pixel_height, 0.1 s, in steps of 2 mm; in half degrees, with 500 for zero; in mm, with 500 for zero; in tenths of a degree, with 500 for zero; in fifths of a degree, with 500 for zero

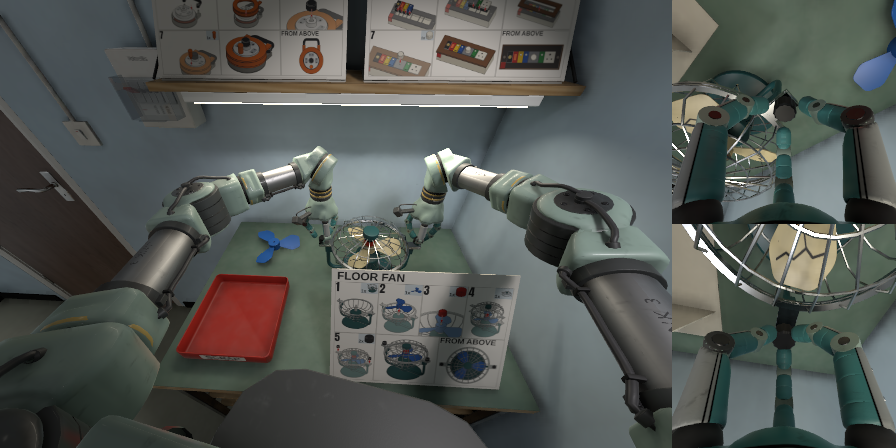R 257 493 498, 0 100 0, 36 0 93, 19, tips 0 -17 145, 15 9 145, -15 9 145. L -41 493 511, 0 100 0, -97 0 22, 37, tips 0 26 147, 23 -14 146, -23 -14 147. Base. Head 13 41. Camera 1539, 0 66 75, 100 0 0

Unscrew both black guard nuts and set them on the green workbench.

R418237523500500500485t500525485i470482477m530483477 L322236520501530500491t500496500i497502500m503502500 B500500500 E499500
